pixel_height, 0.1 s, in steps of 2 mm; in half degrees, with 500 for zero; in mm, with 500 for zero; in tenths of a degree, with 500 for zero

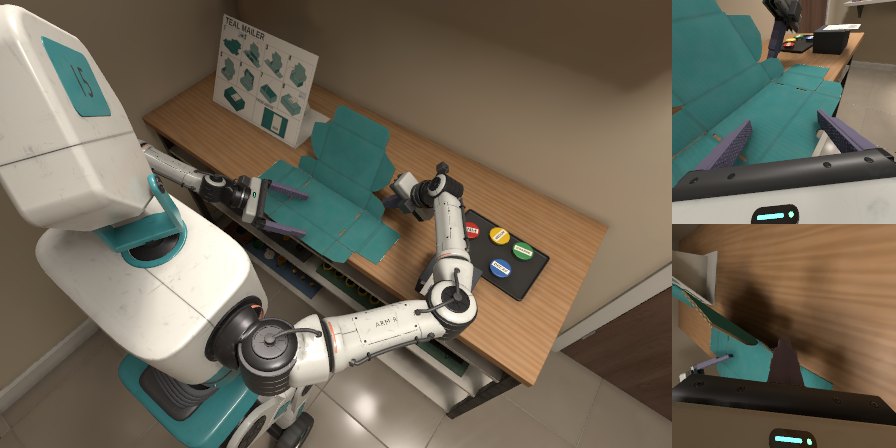R 123 862 651, -43 78 45, 65 62 -45, 0. L -118 883 631, 89 46 -1, -2 0 -100, 122. Base. Camera 1701, -2 83 56, 100 2 0

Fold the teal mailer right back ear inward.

R376211417499500494500 L301217401495499505500 B500500500
